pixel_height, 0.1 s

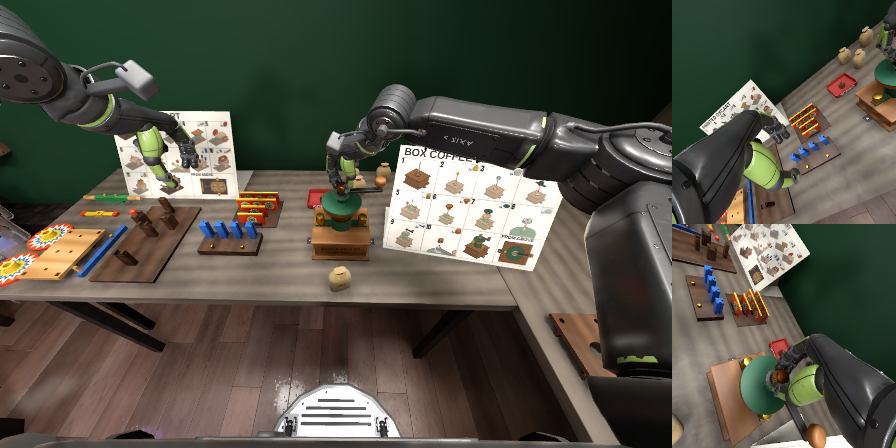R 15 337 448, 1 100 -1, -61 1 79, 16, tips 16 31 124, 23 62 125, 6 63 125, -10 40 64, -21 39 58. L -290 236 358, 0 100 0, -2 0 -100, 48, tips 15 -15 124, 24 -78 125, 7 -78 125, -10 -40 66, -21 -39 60. Base. Head 0 47. Camera 557, 0 73 69, 100 0 0

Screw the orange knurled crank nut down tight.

R341184221500546500485t500518494i499492497m500492496r500500497l501500498 L179170322500500500499t500500500i500500500m500500500r500500499l501500500 B500500500
